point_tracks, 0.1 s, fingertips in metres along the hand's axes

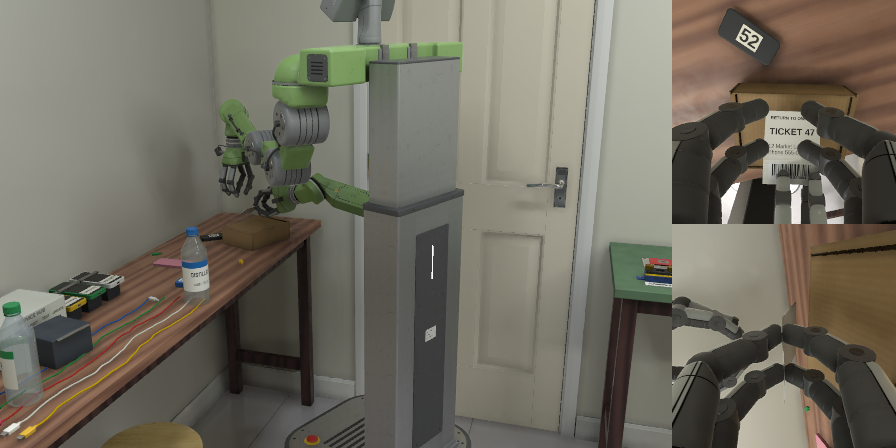R -241 -62 2285, -74 17 65, 28 96 6, 0, tips 18 -6 146, 18 5 146, -18 5 146, -18 -6 146. L -322 -108 2310, 0 95 30, 61 -24 76, 24, tips 18 20 146, 18 -20 146, -18 -20 146, -18 20 146. Base. Camera 704, -1 -96 -28
0: (286.0, 196.3, 2.207)
1: (259.4, 200.8, 2.284)
2: (261.2, 206.7, 2.285)
3 thumb: (0.018, -0.006, 0.146)
4 index: (0.018, 0.005, 0.146)
5 middle: (-0.018, 0.005, 0.146)
6 ring: (-0.018, -0.006, 0.146)
10: (234.9, 154.0, 2.274)
11: (241.1, 188.7, 2.326)
12: (231.5, 191.5, 2.293)
13 thumb: (0.018, 0.020, 0.146)
14 index: (0.018, -0.020, 0.146)
15 middle: (-0.018, -0.020, 0.146)
16 ring: (-0.018, 0.020, 0.146)
base: (0.000, 0.000, 0.000)

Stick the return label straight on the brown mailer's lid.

0: (285.7, 198.0, 2.210)
1: (259.2, 202.4, 2.287)
2: (261.0, 208.3, 2.289)
3 thumb: (0.018, 0.004, 0.140)
4 index: (0.018, -0.008, 0.140)
5 middle: (-0.018, -0.008, 0.139)
6 ring: (-0.018, 0.010, 0.138)
10: (236.5, 161.8, 2.279)
11: (243.1, 196.5, 2.330)
12: (233.5, 199.2, 2.297)
13 thumb: (0.018, 0.021, 0.146)
